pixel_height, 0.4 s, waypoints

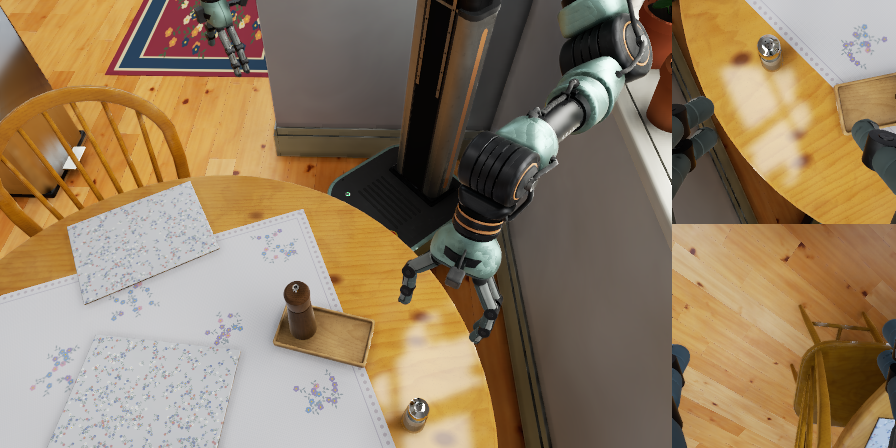R -284 698 1006, 0 100 0, 61 0 -79, 126, tips 0 -75 146, 12 74 147, -12 74 147. L 139 632 289, -17 92 -35, -87 2 49, 93, tips 0 56 145, 12 -55 147, -12 -55 147. Camera 853, -2 82 58, 100 2 0

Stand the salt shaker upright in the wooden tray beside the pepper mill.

R225053154500500500500 L442348225489487508501t500500500i500499500m500499500
